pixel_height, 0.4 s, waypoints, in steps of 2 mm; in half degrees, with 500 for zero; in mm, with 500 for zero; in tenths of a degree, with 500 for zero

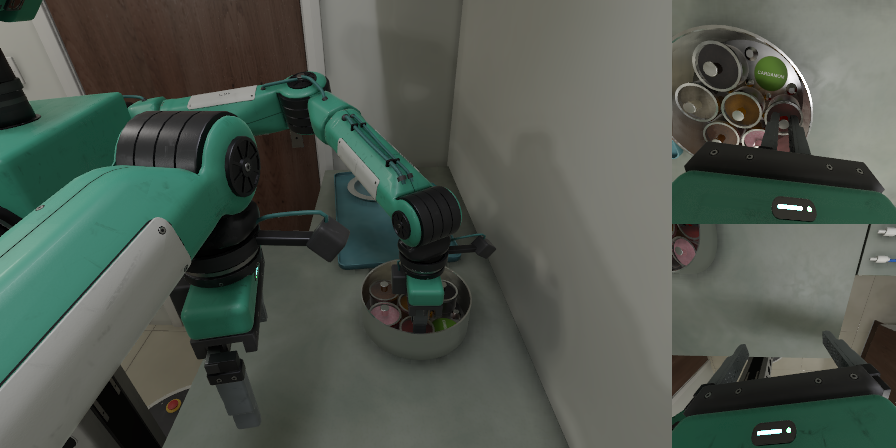R -107 300 233, 0 100 0, 12 0 -99, 110. L 102 471 419, 0 100 1, -8 1 -100, 15. Base. Camera 1376, -4 54 84, 100 8 0

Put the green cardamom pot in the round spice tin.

R252356538 L417320454500500500516 B500500500
